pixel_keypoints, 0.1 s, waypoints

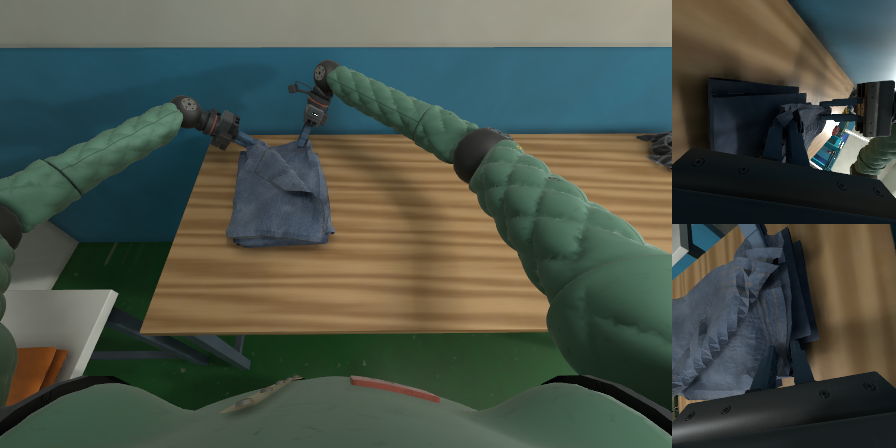R -113 -269 925, -44 77 46, -9 -55 83, 20. L -263 -255 919, 78 30 55, 62 -49 -61, 7. Base. Head 0 54. Camera 1496, 0 -57 -82

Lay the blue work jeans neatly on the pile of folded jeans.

R485322503469378506470373497 L381355500419378503417384497 B500500500 E501500
